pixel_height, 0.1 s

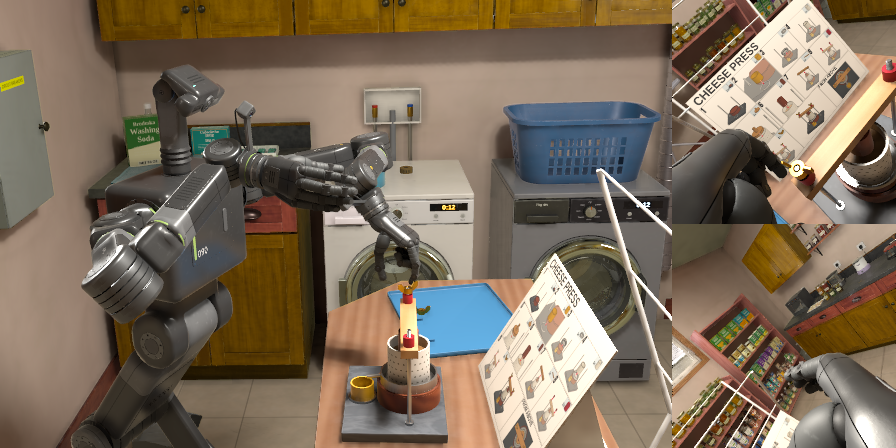R 1 350 1278, 97 16 16, 17 -4 -98, 96, tips 15 -12 123, 21 106 124, 4 106 125, -13 107 122, -28 104 102. L 109 636 1508, -4 100 -8, -91 0 41, 32, tips 15 -14 124, 15 -79 125, 6 -43 74, -10 -40 66, -22 -39 59. Base. Camera 874, -1 32 95, 100 3 0

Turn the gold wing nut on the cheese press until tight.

R343175524500500500500 L400278238499495500501t500499500i500498500m500500500r500500500l500500500 B500500500
